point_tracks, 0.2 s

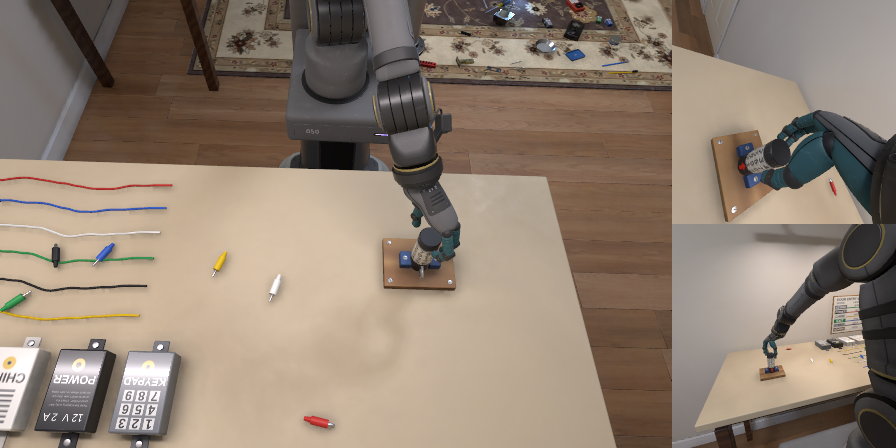R 141 19 644, -4 47 88, 52 76 -39, 44, tips 12 11 105, 20 68 105, 5 68 105. Base. Camera 677, 2 -48 -88
0: (449.8, 193.1, 0.538)
1: (415.2, 219.3, 0.656)
2: (440.7, 251.9, 0.631)
3: (0.012, 0.011, 0.105)
4: (0.020, 0.068, 0.105)
5: (0.005, 0.068, 0.105)
base: (0.000, 0.000, 0.000)

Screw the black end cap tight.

0: (450.2, 192.9, 0.536)
1: (410.4, 226.2, 0.649)
2: (449.4, 245.6, 0.634)
3: (0.013, 0.010, 0.105)
5: (0.005, 0.068, 0.106)
